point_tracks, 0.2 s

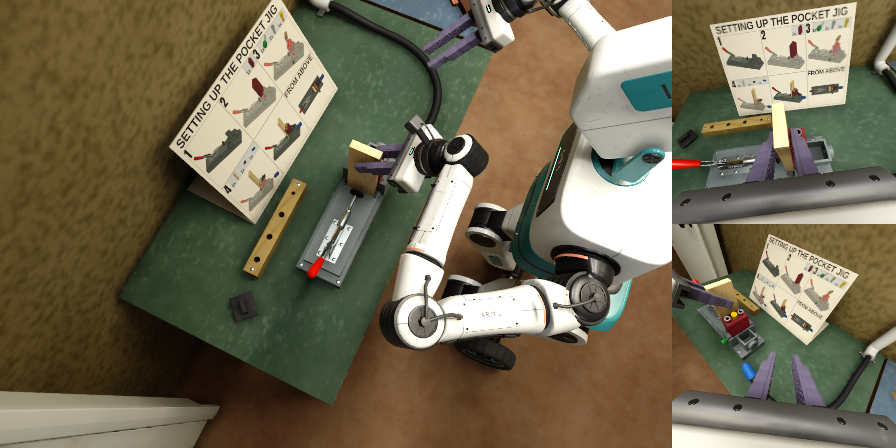R 208 -362 1139, -70 36 62, -19 -93 32, 29. L 61 -133 1113, -64 -6 77, 43 -85 29, 25. Base. Camera 2015, 0 -32 -95
0: (479.8, 22.1, 1.064)
1: (434.4, 64.6, 1.131)
2: (428.7, 45.6, 1.146)
10: (405.9, 158.1, 1.020)
11: (368.2, 151.3, 1.119)
12: (359.3, 168.7, 1.106)
base: (0.000, 0.000, 0.000)

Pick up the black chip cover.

0: (479.9, 22.1, 1.064)
1: (434.4, 64.6, 1.131)
2: (428.7, 45.6, 1.147)
10: (408.4, 151.1, 0.991)
11: (369.5, 144.8, 1.090)
12: (360.4, 162.5, 1.077)
